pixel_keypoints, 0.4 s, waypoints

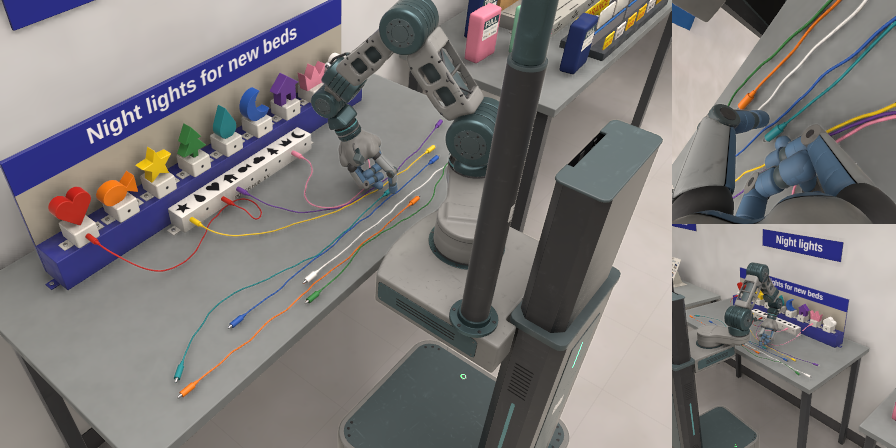R 110 -91 1644, 47 76 45, -66 -4 75, 18, tips 0 -39 157, -16 0 127, 0 -2 144, 22 0 96. Base. Camera 1056, 0 -74 -67

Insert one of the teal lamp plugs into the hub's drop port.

R521392506546451510540450503i499500500m500490492r501500502
